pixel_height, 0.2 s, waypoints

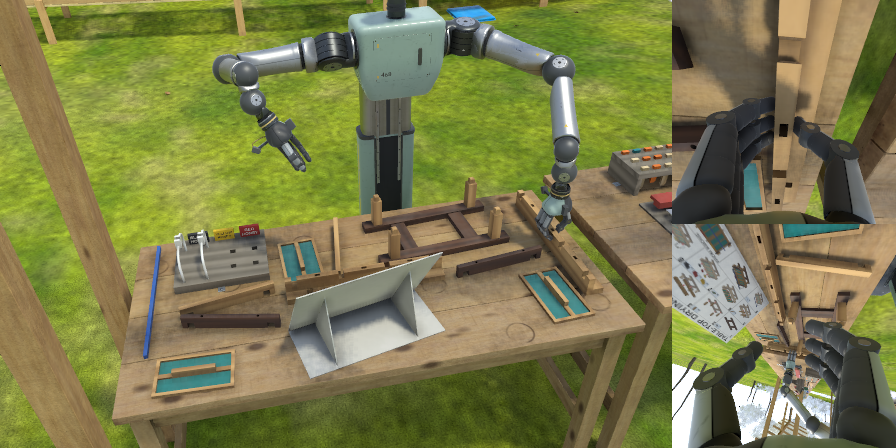R -154 871 1517, 54 82 -19, -9 29 95, 49, tips 0 -34 145, 23 33 146, 0 33 146, -23 33 146. L 661 1192 1544, 0 100 0, 99 0 17, 14, tips 0 16 144, 23 -16 146, 0 -16 146, -23 -16 146. Base. Camera 1251, -3 59 81, 100 6 0

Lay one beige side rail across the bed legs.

R300163381501501500501t500500500i500500500m500500500r500500500 L551229065501499501486t500473485i500517493m500515494r500517493 B500500500
